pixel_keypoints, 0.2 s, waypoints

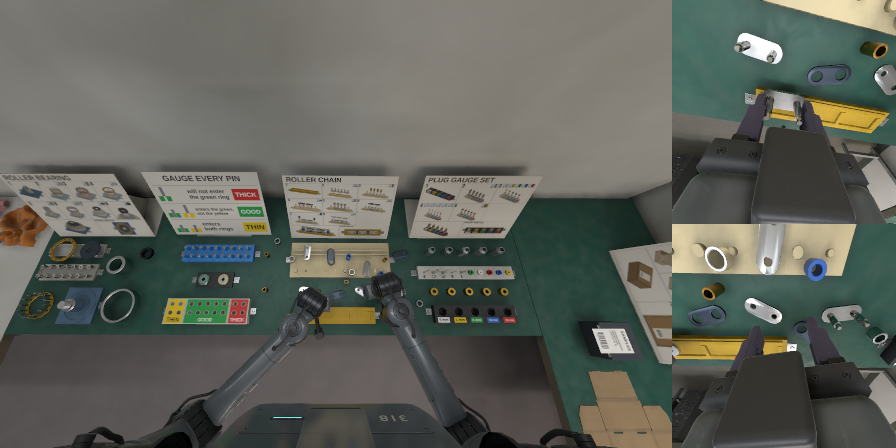R 145 256 845, -1 37 93, 98 -18 8, 63. L -68 296 822, -1 36 93, 100 0 1, 50. Base. Head 0 69. Camera 950, 0 -36 -93

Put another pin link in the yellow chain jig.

R569594490549602492570596491 L491624506500624505484625506 B500500500 E501500
